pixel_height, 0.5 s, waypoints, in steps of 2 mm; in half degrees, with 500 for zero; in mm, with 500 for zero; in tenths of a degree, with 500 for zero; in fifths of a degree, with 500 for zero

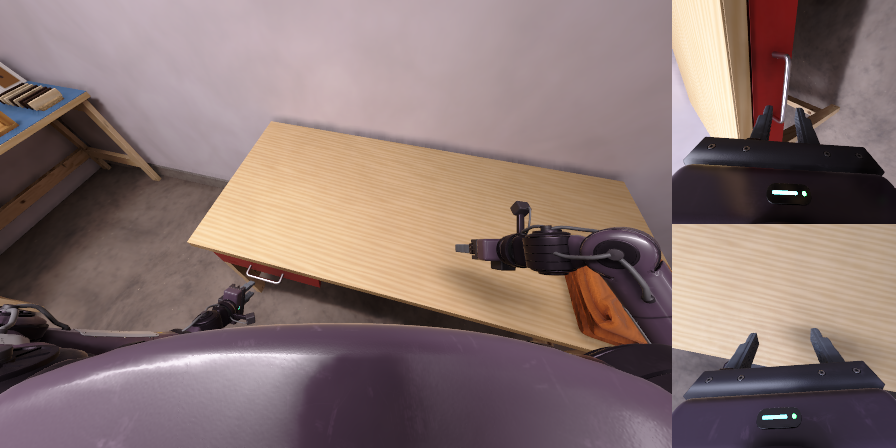R 372 541 260, 0 89 46, 100 0 0, 75. L -306 804 224, 18 71 69, -18 71 -68, 32. Base. Head 0 58. Camera 1576, 0 85 53, 100 0 0

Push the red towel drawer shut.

R475247517500500500535 L234296426490496497567 B500500500
